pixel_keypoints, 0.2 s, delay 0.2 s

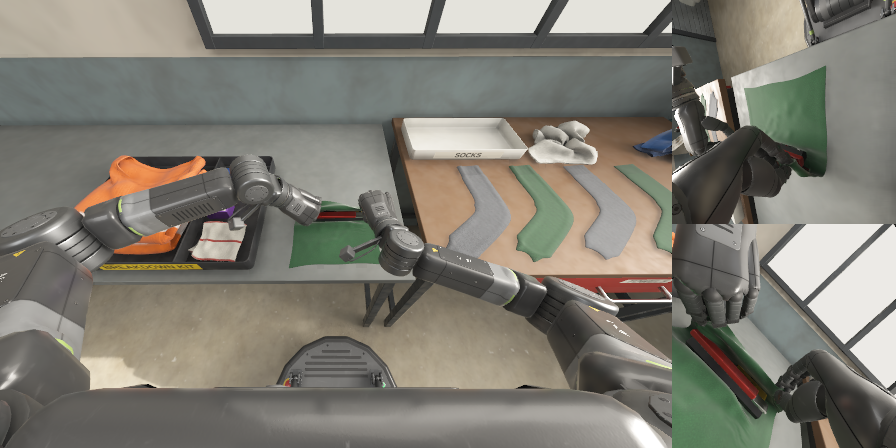R 83 -41 631, -1 1 100, -24 -97 1, 0, tips 18 46 122, 22 57 127, 8 53 126, -13 47 122, -27 49 110. L -89 -42 630, -1 -18 98, -78 -62 -12, 0, tips 15 -49 121, 23 -58 128, 2 -50 125, -13 -47 122, -28 -49 109. Base. Head 0 52. Camera 559, 0 -57 -82

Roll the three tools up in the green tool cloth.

R536482509529488508528478506t503535477i496470485m497487493r500500500l500500500 L461497510465478504471485505t506467477i495533484m504511494l500499500
